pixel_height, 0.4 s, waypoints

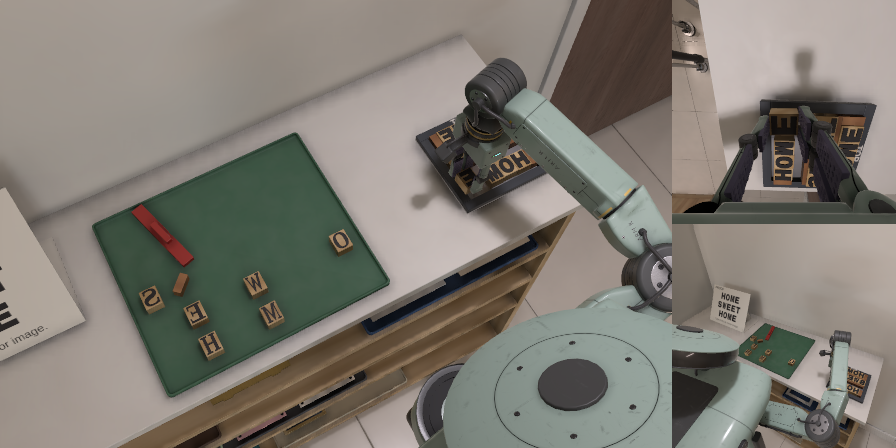R 229 1153 684, -1 100 -1, -50 1 87, 35. Base. Camera 1226, -1 89 45, 100 1 0

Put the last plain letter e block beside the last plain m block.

R480166071501503499465 B500500500
